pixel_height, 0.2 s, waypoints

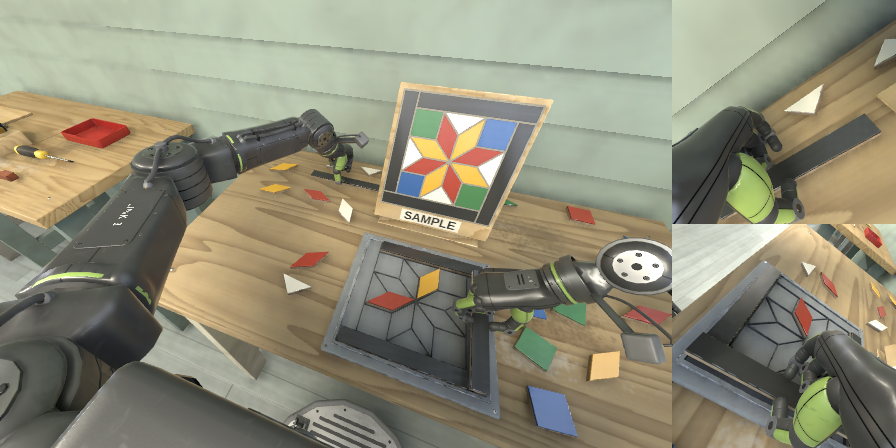R 252 449 175, -4 99 -10, -94 -1 34, 12, tips 17 28 107, 17 65 108, 7 45 62, -10 43 56, -22 42 51. L 27 457 614, 11 99 -4, -37 0 -93, 20, tips 17 -23 107, 17 -71 108, 6 -43 74, -10 -41 66, -21 -40 59. Base. Camera 475, 0 73 68, 100 0 0

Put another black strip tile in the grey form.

R474326014500500500488t500505497i501492496m500499501r500500500l501499501 L345181004500501500501t499501500i500500500m500500500r500500500l500500500 B500500500
